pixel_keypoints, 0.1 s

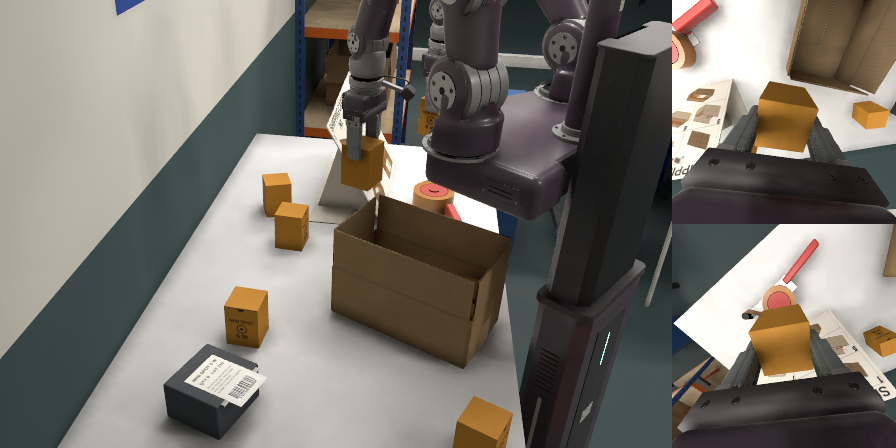R 247 -297 1640, -2 86 51, -53 42 -73, 65. L 57 -159 1404, -2 87 50, -52 42 -74, 65. Base. Camera 1630, 3 -86 -51

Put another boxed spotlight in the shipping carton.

R605245500607310498593324501 L530301499517393502536375498 B477507498
